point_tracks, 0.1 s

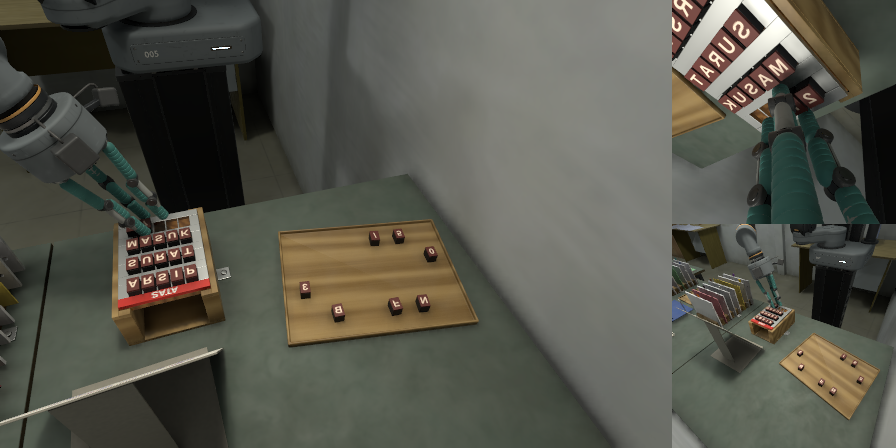R -290 -10 629, 33 57 75, -89 45 4, 26. Camera 562, 5 -70 -71
0: (85.0, 163.4, 0.538)
1: (159.6, 209.8, 0.628)
2: (133.3, 223.4, 0.630)

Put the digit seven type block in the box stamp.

0: (85.6, 163.5, 0.540)
1: (164.1, 207.6, 0.629)
2: (129.4, 225.6, 0.631)
